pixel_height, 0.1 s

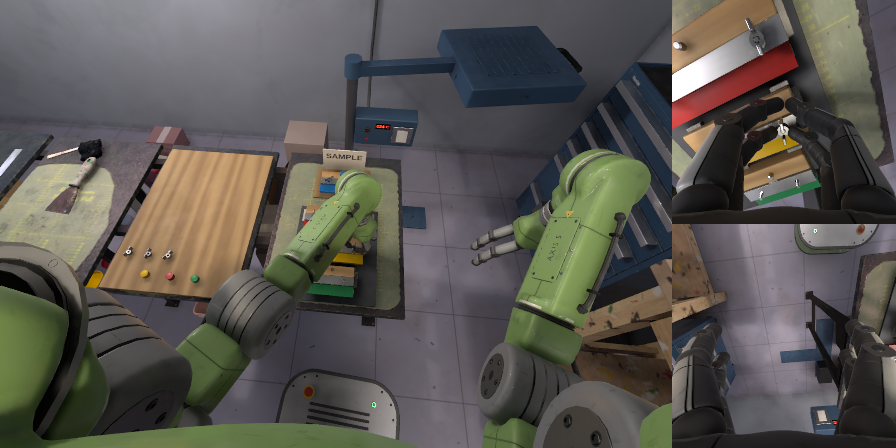R 374 578 274, 0 100 0, -99 0 17, 126, tips 18 -74 147, 18 74 147, -18 74 147, -18 -74 147. L 57 730 396, 5 99 9, 84 0 -54, 0, tips 19 8 147, 18 -8 147, -18 -15 147, -18 13 147. Base. Camera 782, 0 85 53, 100 0 0

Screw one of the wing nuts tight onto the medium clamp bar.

R511258204500500500500 L356241052500500500501t500494497i500509495m500511496r500488495 B500500500
